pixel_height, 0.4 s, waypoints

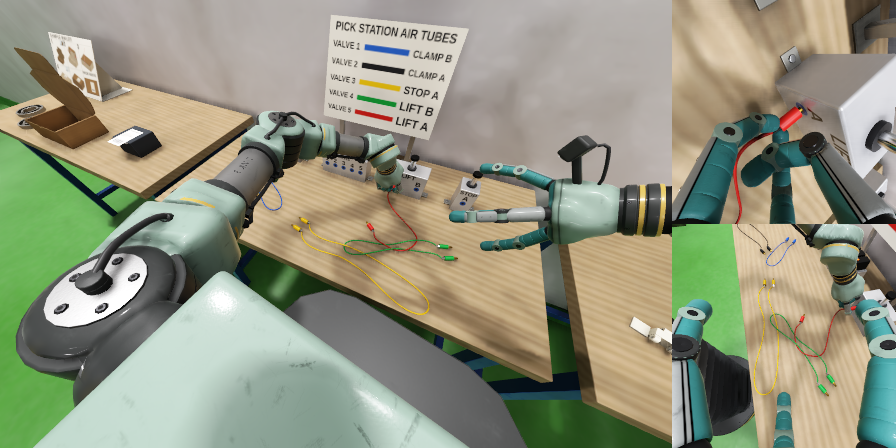R 247 289 256, -63 58 51, 77 40 50, 142, tips 0 -82 147, 71 41 147, -71 41 147. L 204 555 610, 34 86 37, 31 -48 82, 20, tips 0 -28 100, 7 -10 146, -10 -10 148. Base. Head 33 52. Camera 608, 0 79 62, 100 0 0

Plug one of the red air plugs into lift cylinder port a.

R479209318500500500500 L393183055513500523483t500500501i491520490m512511493
